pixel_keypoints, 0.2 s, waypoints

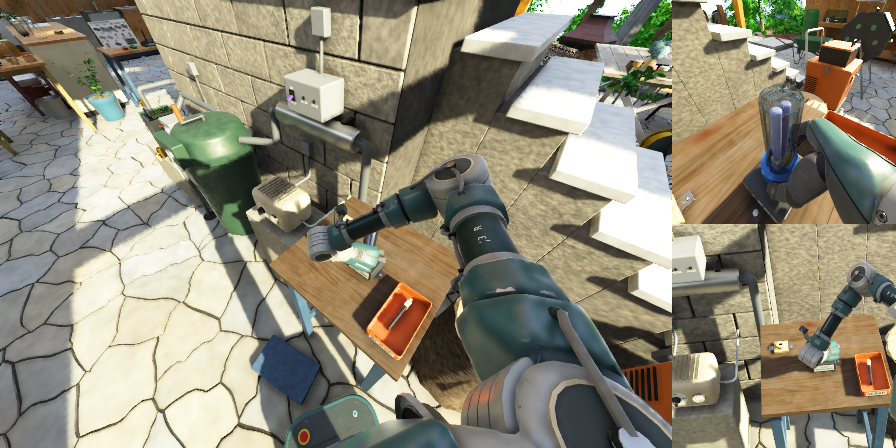R 102 92 723, 18 15 97, 94 25 -21, 50, tips 14 14 124, 24 79 125, 6 79 125, -10 41 57, -22 41 52. Base. Camera 688, 0 -66 -75

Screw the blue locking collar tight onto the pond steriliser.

R521533515523533508538547496t503535491i498482497m499481494r499501499l500500500 B500500500
